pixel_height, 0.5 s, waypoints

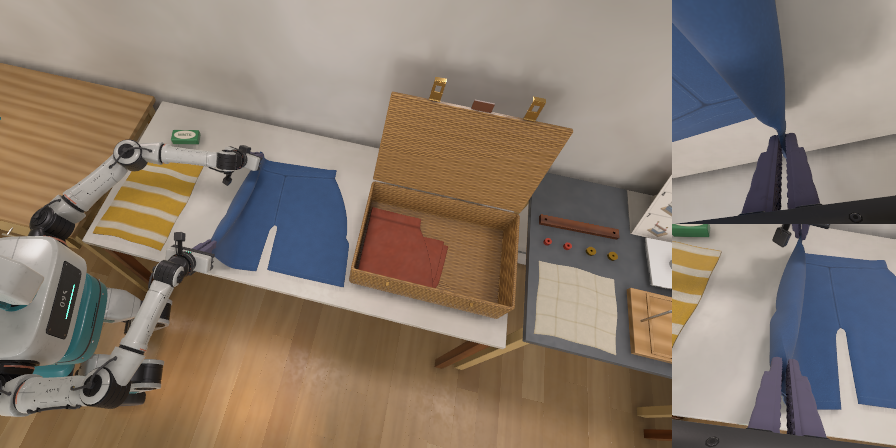R -373 1240 527, 16 75 65, 97 0 -24, 6. L -263 1323 938, 25 75 62, -93 0 38, 7. Base. Camera 1412, 3 90 44, 100 -3 0

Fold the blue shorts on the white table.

R212244178500501500501 L258155090500500500501 B500500500
